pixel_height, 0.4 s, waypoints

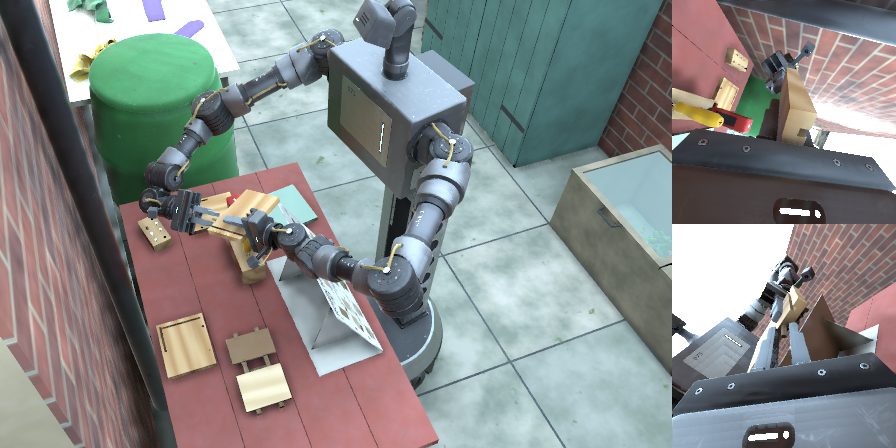R -274 1267 1112, 83 -27 -49, -20 68 -71, 16. L -224 1251 1085, -83 26 50, -22 -96 14, 15. Base. Camera 1576, 3 75 66, 100 -4 0

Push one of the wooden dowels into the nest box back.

R208217305500500500499 L230222325500500500485
